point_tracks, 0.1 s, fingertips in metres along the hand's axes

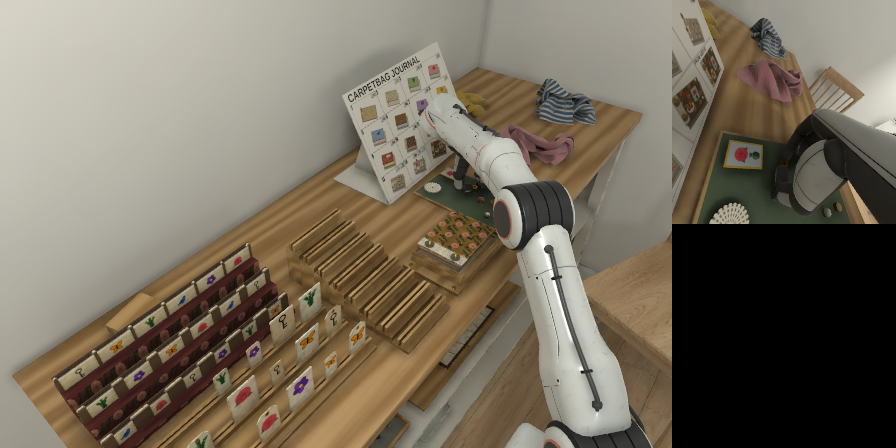R 364 -87 1363, 3 76 65, 94 -25 25, 2, tips 25 49 155, 26 83 157, 9 61 105, -14 57 94, -30 55 84. Base. Camera 1634, -3 -76 -65
0: (480.5, 151.0, 1.285)
1: (470.0, 190.9, 1.360)
2: (477.3, 189.0, 1.366)
3 thumb: (0.025, 0.049, 0.155)
4 index: (0.026, 0.083, 0.157)
5 middle: (0.009, 0.061, 0.105)
6 ring: (-0.014, 0.057, 0.094)
7 little: (-0.030, 0.055, 0.084)
base: (0.000, 0.000, 0.000)

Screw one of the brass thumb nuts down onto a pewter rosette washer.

0: (480.4, 151.2, 1.286)
1: (470.2, 191.0, 1.361)
2: (476.8, 189.3, 1.366)
3 thumb: (0.025, 0.051, 0.153)
4 index: (0.026, 0.080, 0.155)
5 middle: (0.009, 0.061, 0.102)
6 ring: (-0.014, 0.057, 0.091)
7 little: (-0.030, 0.056, 0.082)
